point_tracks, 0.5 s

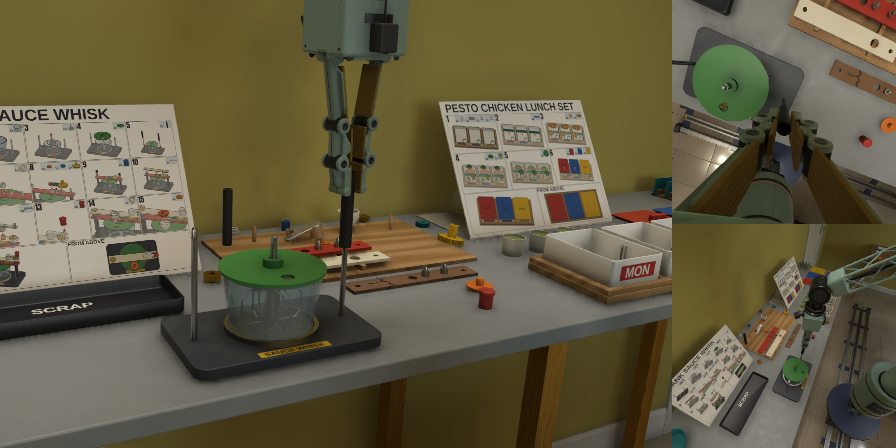R 17 -65 1018, -5 96 28, 72 -16 68, 16. Base. Camera 1303, 6 -96 -28
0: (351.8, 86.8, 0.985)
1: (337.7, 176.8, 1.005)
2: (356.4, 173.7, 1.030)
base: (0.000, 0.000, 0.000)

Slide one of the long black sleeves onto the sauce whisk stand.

0: (349.1, 144.5, 1.005)
1: (339.1, 230.5, 1.032)
2: (349.4, 228.1, 1.046)
